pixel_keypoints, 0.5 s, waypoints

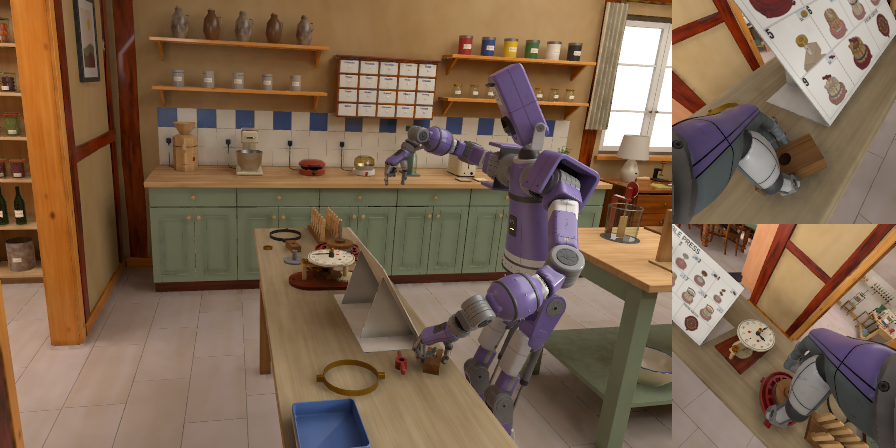R 245 -175 2140, -5 96 27, -91 7 -41, 41, tips 15 9 124, 15 85 125, 7 44 74, -10 40 66. L 276 380 1462, 2 89 46, 96 12 -27, 42, tips 15 -17 125, 24 -73 125, 6 -74 125, -10 -40 66. Base. Camera 779, 5 -96 -27

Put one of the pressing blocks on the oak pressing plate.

R560393500563436499552436501t500500500i500500500m500500500r500500500 L599633498604686499588681496t501484497i499509499m500508498r500500495 B500500500
